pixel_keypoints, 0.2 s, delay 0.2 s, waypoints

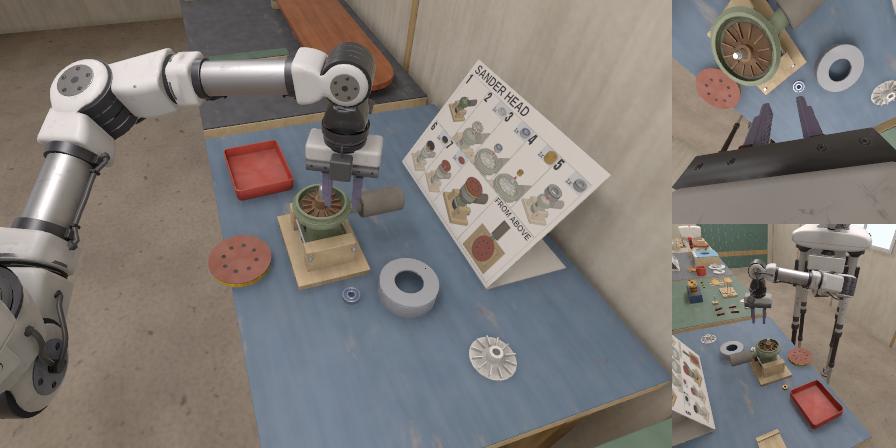R 10 -42 728, -3 69 73, 99 13 -8, 35. Base. Camera 1512, 3 -69 -73

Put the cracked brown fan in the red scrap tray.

R487346589471427579501433580 B500500499
